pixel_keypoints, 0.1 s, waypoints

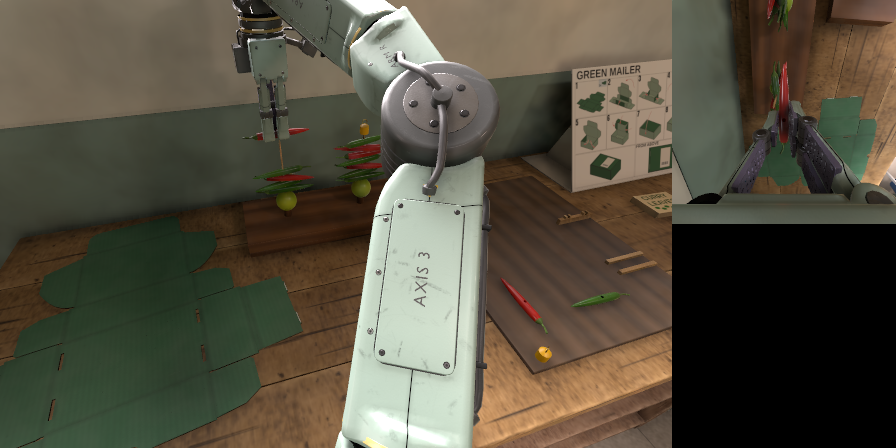R -110 -172 587, 0 76 65, 33 61 -72, 12. Base. Camera 1357, 0 -76 -65

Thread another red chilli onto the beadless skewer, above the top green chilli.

R431244515438348510441357517 B500499500
